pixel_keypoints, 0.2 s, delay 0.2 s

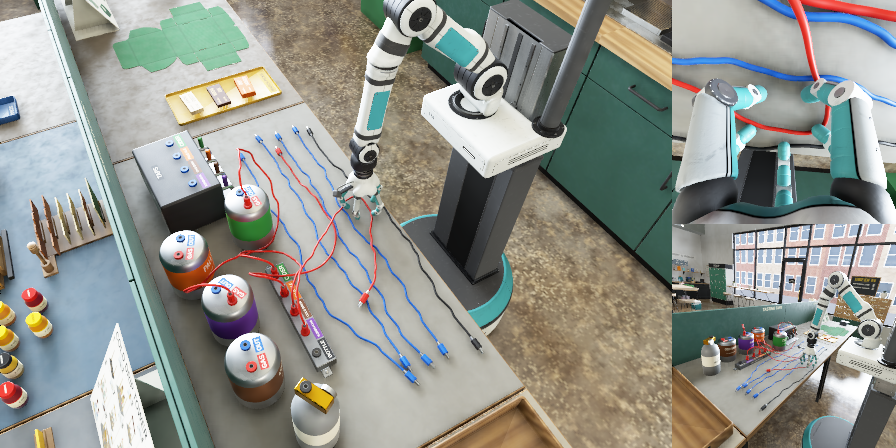R 82 -60 1683, 1 63 78, 31 -74 60, 76, tips 0 -45 147, 42 -14 146, 28 37 146, -27 37 146, -45 -14 146. Base. Camera 1285, 0 -63 -78

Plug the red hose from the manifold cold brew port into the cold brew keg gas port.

R527426492520483490529448494t500500499i501499501m506511501r500499500l502500500
